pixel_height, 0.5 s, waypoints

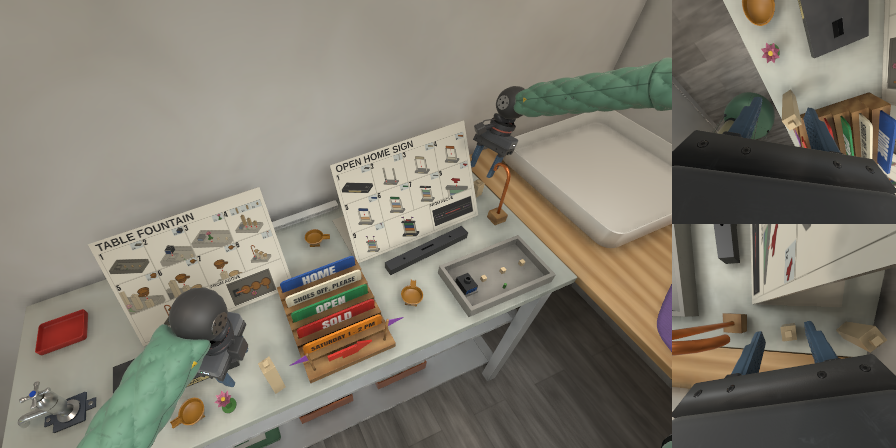R 388 807 902, -27 94 -21, -61 0 79, 56. L -261 746 291, 0 100 0, 22 0 97, 60. Camera 924, -6 75 66, 100 8 0

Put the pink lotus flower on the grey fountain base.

R478174090500503500500 L214390103500512500500
